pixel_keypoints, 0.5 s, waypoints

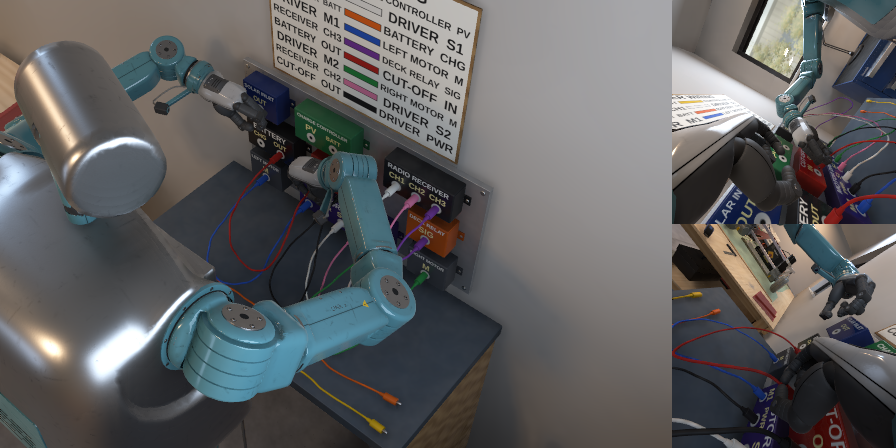R -53 -58 1581, 2 43 90, -73 -61 31, 0, tips 18 37 106, 19 54 108, 6 43 67. L -148 -181 1547, 61 62 49, -59 -5 81, 10, tips 17 -29 106, 18 -65 108, 6 -44 74. Base. Camera 1308, 0 -67 -74

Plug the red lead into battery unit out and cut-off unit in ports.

R474399506480455503471443505t500503498i501496498m500500500 L380294500418360502428358499t500500500i499500500m500500500 B500500500
